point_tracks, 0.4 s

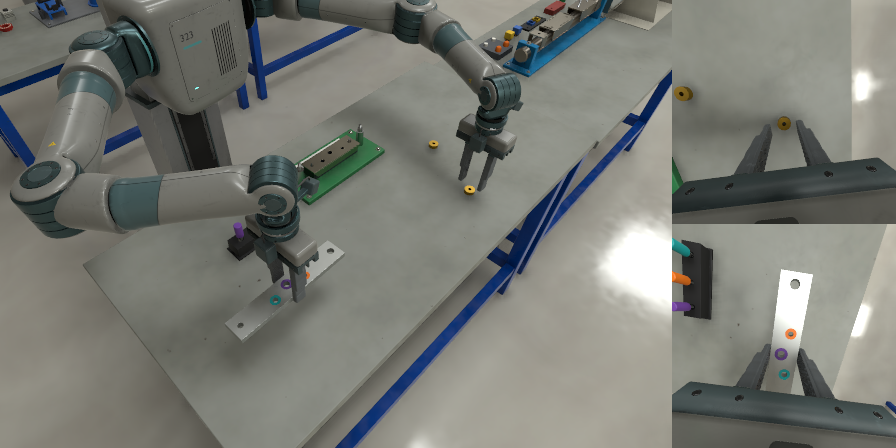R -90 117 845, 1 67 75, 73 51 -46, 48. L 353 -113 1155, 1 66 75, 71 53 -47, 46. Base. Camera 843, 0 -66 -75
0: (281.5, 244.7, 0.755)
1: (275.5, 274.5, 0.861)
2: (299.9, 295.0, 0.829)
10: (482.6, 142.3, 1.065)
11: (482.3, 185.4, 1.140)
12: (460.6, 173.1, 1.171)
base: (0.000, 0.000, 0.000)

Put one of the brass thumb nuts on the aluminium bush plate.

0: (298.1, 188.8, 0.839)
1: (292.7, 223.2, 0.942)
2: (311.3, 237.2, 0.917)
10: (482.6, 142.3, 1.065)
11: (482.4, 185.4, 1.140)
12: (460.6, 173.1, 1.171)
